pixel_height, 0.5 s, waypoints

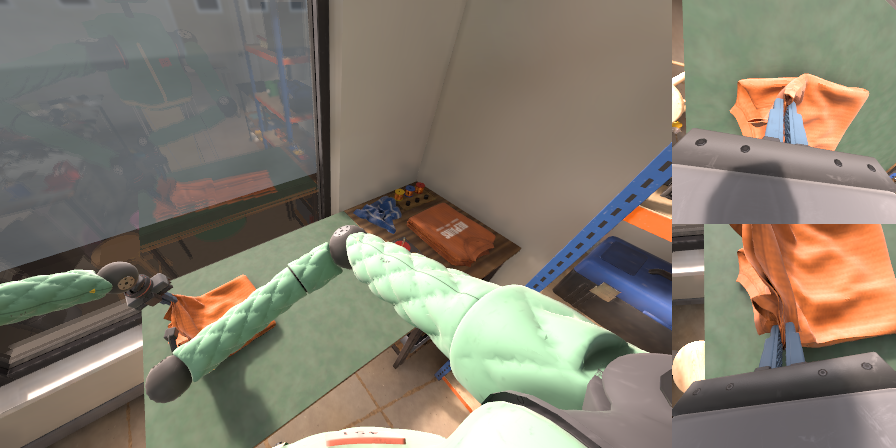R -421 769 249, -30 80 51, 77 -11 63, 7. L -568 764 413, 16 97 19, 75 -25 61, 4. Base. Head -12 43. Camera 880, 1 69 73, 100 -1 0

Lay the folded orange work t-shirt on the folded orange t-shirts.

R192355096501500499498 L172301107500500500498 B500500500 E500500
